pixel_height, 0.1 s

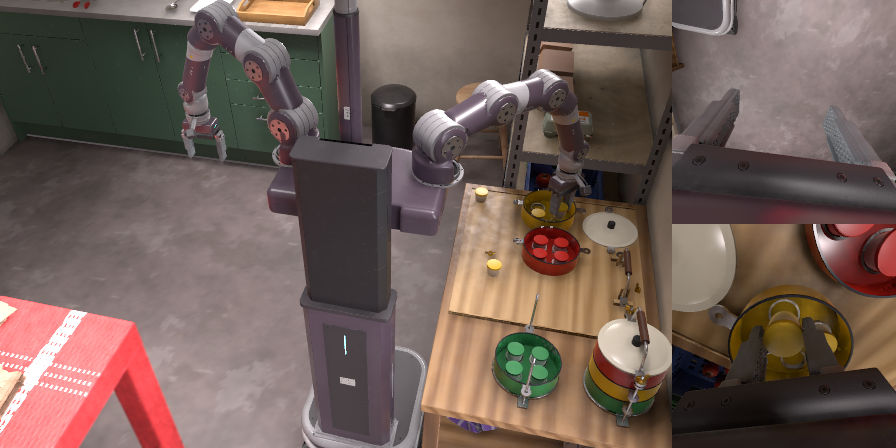R 624 1314 1509, 1 100 0, -87 1 -49, 41. L -452 1129 1607, 0 100 0, -96 0 27, 94. Base. Camera 1396, -3 67 75, 100 5 0

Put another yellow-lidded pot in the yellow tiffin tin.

R558212057500500500496 L206153267 B500500500
